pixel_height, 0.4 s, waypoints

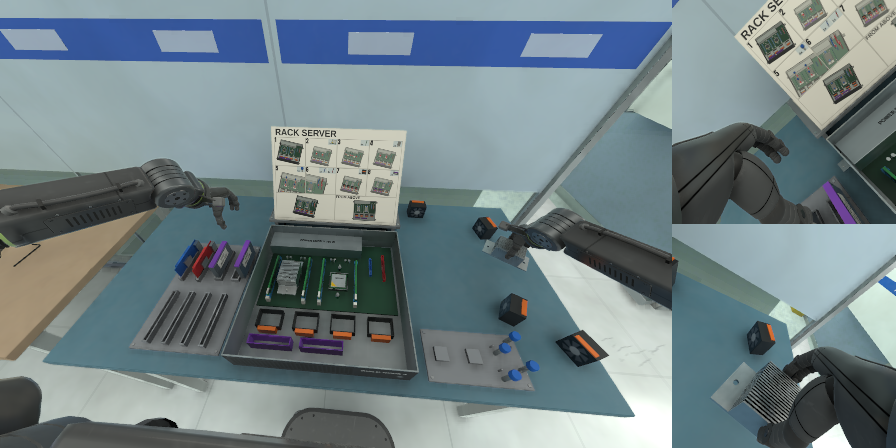R 506 516 398, 1 100 1, 61 -1 79, 50, tips 13 8 105, 20 71 106, 5 71 105, -9 35 47, -18 35 43. L -290 421 436, 0 100 0, -8 0 -100, 58, tips 13 -4 105, 20 -75 105, 6 -74 105, -8 -34 56, -18 -33 50. Base. Camera 638, 0 72 69, 100 0 0

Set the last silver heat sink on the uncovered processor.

R470248133500438500485t502530493i499485499m500483496r500500500l500500500 L228215217500500500501t500500500i500500500m500500500r500500500l500500500 B500500500
